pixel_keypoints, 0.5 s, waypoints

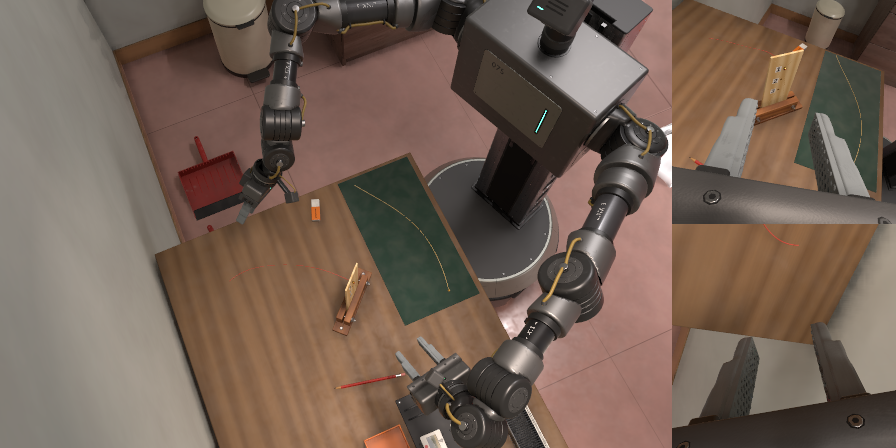R -219 -27 1579, -42 66 62, -33 52 -79, 41. L 147 246 1249, -46 -48 75, 84 -52 18, 41. Base. Camera 1600, -4 -38 -93

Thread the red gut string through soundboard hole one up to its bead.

done
